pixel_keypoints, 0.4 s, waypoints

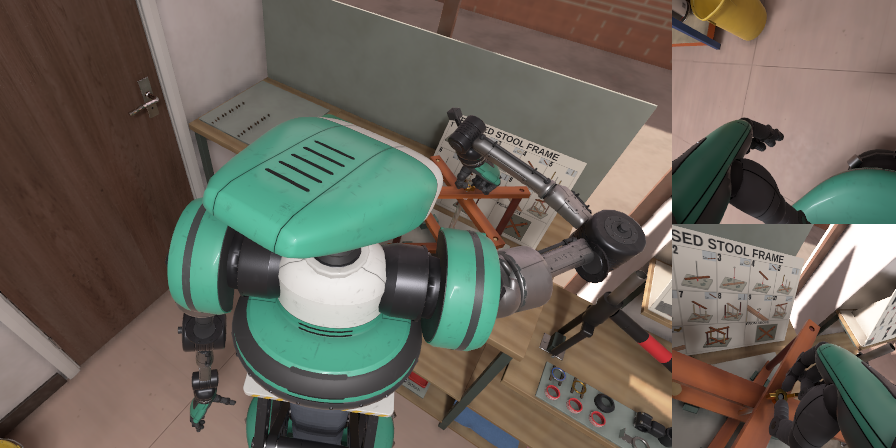R 343 -90 1035, -17 59 79, 97 -3 23, 4, tips 17 32 107, 18 58 109, 6 44 63, -10 42 56, -22 42 51. L -383 600 1289, 42 61 68, 87 -48 -11, 96, tips 15 12 123, 21 -106 124, 4 -106 125, -13 -107 122, -28 -104 102. Base. Camera 1829, 6 -66 -75

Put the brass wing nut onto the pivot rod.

R654397502625447500637448502t500499500i500501500m500500500r500500500l500500500 L356759500396764500366788500 B500500500
